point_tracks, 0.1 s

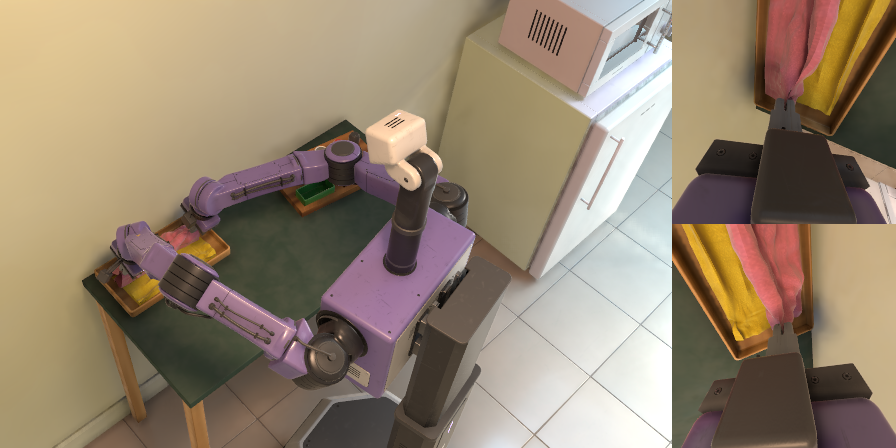R -369 5 2012, -33 34 88, -60 -79 8, 2. L -517 108 1917, -33 34 88, 60 79 -8, 2. Base. Camera 1672, 7 -63 -78
0: (201.2, 208.4, 1.906)
1: (195.3, 228.4, 2.011)
2: (190.3, 221.5, 2.012)
10: (130.6, 251.8, 1.811)
11: (128.5, 270.4, 1.916)
12: (123.3, 263.2, 1.918)
base: (0.000, 0.000, 0.000)

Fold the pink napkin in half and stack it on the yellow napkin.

0: (207.7, 221.0, 1.916)
1: (203.3, 242.3, 2.020)
2: (197.6, 234.8, 2.023)
10: (137.6, 264.3, 1.821)
11: (137.3, 284.4, 1.925)
12: (131.5, 276.8, 1.928)
